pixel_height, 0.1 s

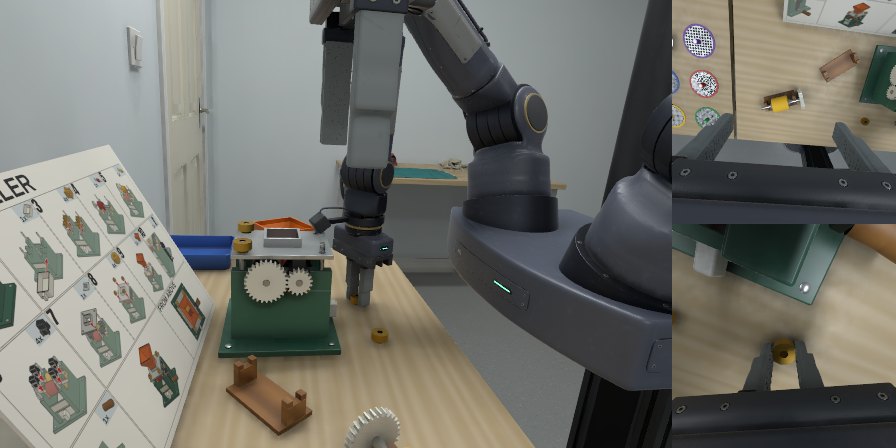R 59 330 715, 0 100 0, -58 0 82, 23. L 9 20 288, 0 100 0, -15 0 99, 110. Base. Camera 345, 2 27 96, 100 -6 0

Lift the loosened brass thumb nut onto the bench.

R357295015500500500515 L346134325500500500500
